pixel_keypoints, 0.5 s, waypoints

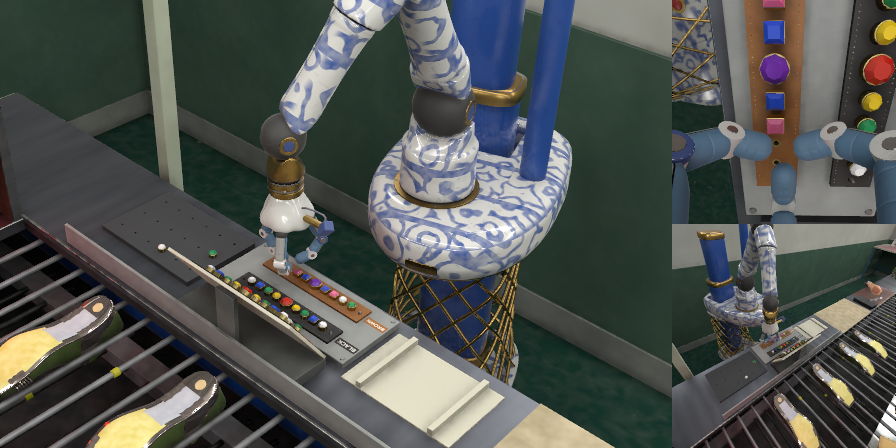R -80 69 1709, 1 83 56, -96 18 -24, 16, tips 0 -18 132, 14 8 133, -12 7 131. Base. Camera 1068, 2 -82 -57

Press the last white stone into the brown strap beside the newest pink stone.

R342439525358520527334526526t500500500i502501500m496503501 B500500500
